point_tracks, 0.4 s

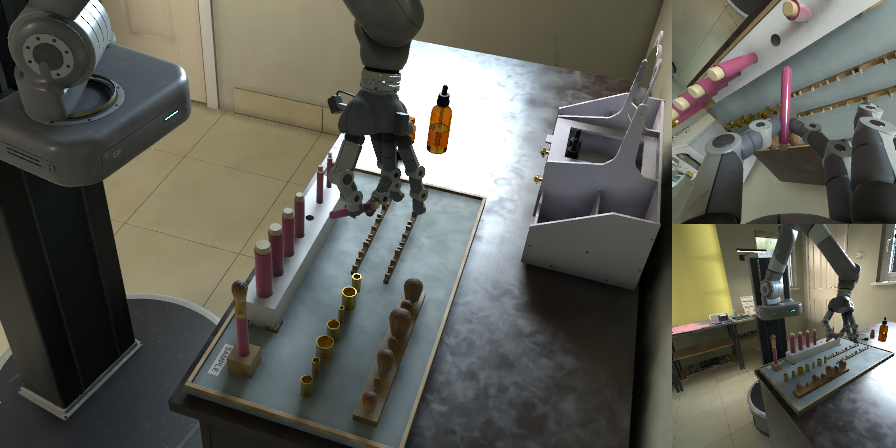R 43 -34 1187, -12 95 30, 77 -10 63, 7, tips 0 -16 175, 30 104 173, 0 15 178, -30 95 176. Base. Camera 865, 3 -77 -64
0: (373.1, 125.7, 1.152)
1: (356.2, 202.1, 1.179)
2: (369.1, 200.7, 1.196)
3: (0.000, -0.016, 0.175)
4: (0.030, 0.104, 0.173)
5: (0.000, 0.015, 0.178)
6: (-0.030, 0.095, 0.176)
base: (0.000, 0.000, 0.000)

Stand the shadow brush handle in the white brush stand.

0: (345.8, 104.9, 1.197)
1: (334.2, 180.1, 1.189)
2: (346.0, 181.4, 1.196)
3: (0.000, 0.005, 0.165)
4: (0.030, 0.108, 0.170)
5: (0.000, -0.019, 0.159)
